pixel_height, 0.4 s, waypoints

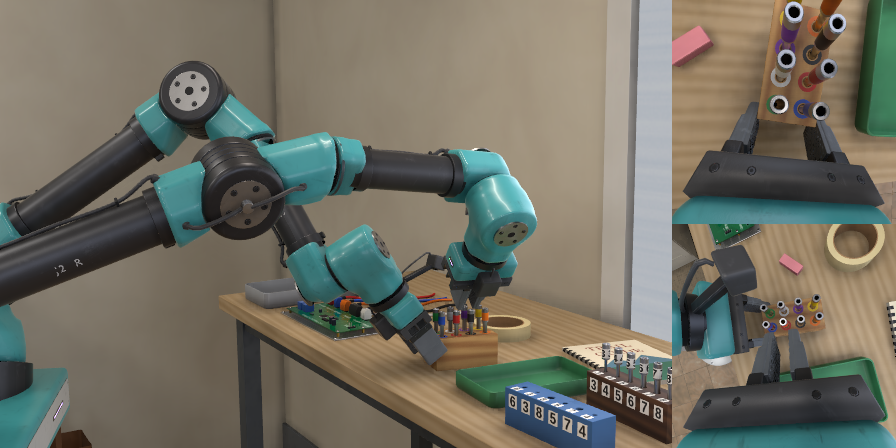R 196 325 1399, -18 76 62, 96 1 27, 15. L 137 416 1434, 55 82 16, 28 0 -96, 56. Camera 450, 0 15 99, 100 2 0

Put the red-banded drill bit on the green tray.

R456305101500499500500 L425345034500500500490
